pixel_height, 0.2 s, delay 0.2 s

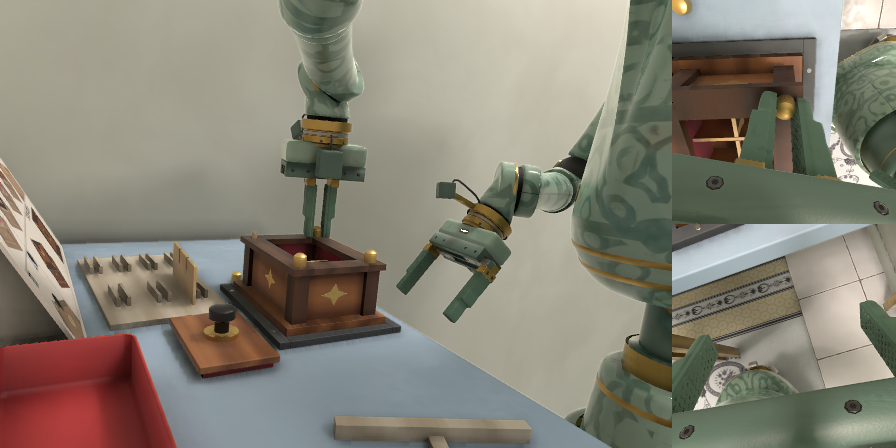R 153 221 697, -58 77 -27, -41 1 91, 110. L -15 138 712, -1 100 2, 97 0 25, 13. Base. Camera 231, 2 18 98, 100 -9 0

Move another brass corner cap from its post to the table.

R427297010 L317227093516500504487 B500500500
